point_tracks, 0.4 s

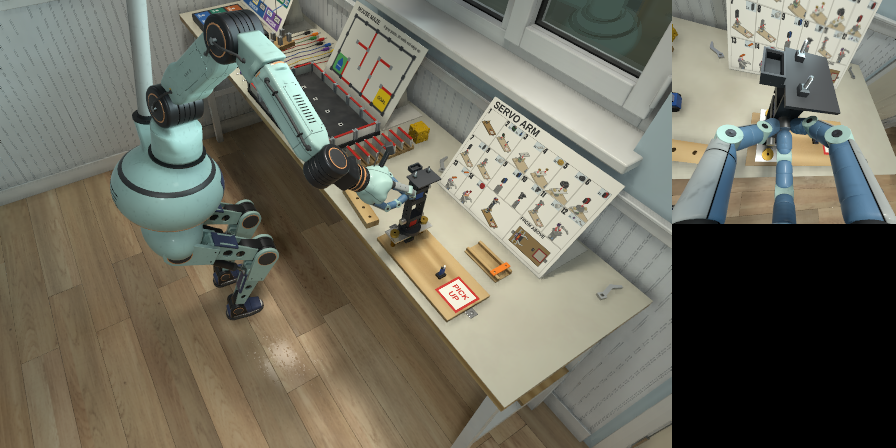R 167 -68 1114, 74 20 64, 22 83 -52, 6, tips 0 -13 146, 13 9 146, -4 3 142. Base. Camera 1734, 2 -66 -75
0: (369.1, 182.1, 1.038)
1: (401.9, 190.6, 1.121)
2: (405.1, 199.2, 1.108)
3: (0.000, -0.013, 0.146)
4: (0.013, 0.009, 0.146)
5: (-0.004, 0.003, 0.142)
base: (0.000, 0.000, 0.000)

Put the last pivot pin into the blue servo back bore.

0: (368.9, 182.4, 1.038)
1: (401.6, 190.6, 1.121)
2: (405.0, 199.7, 1.107)
3: (0.000, -0.016, 0.146)
4: (0.015, 0.010, 0.146)
5: (-0.006, 0.004, 0.141)
